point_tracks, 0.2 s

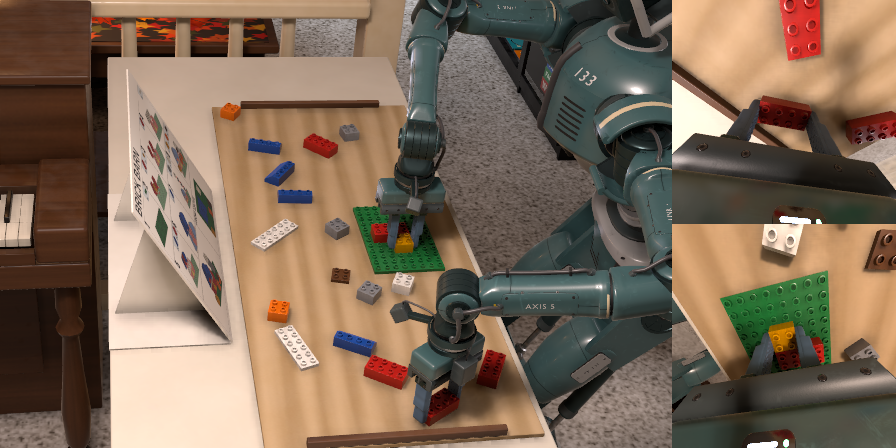R 119 28 1941, -10 80 59, -98 3 -21, 30. L 152 267 1629, -9 80 59, 74 -35 58, 62. Base. Camera 1189, 9 -80 -59
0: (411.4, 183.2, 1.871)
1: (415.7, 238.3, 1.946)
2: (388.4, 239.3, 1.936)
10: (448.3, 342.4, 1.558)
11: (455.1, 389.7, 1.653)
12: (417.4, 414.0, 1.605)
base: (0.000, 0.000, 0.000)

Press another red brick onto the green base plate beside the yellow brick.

0: (411.3, 183.4, 1.871)
1: (418.9, 238.4, 1.948)
2: (385.1, 239.6, 1.935)
10: (447.4, 343.3, 1.558)
11: (452.2, 391.7, 1.650)
12: (418.8, 413.3, 1.608)
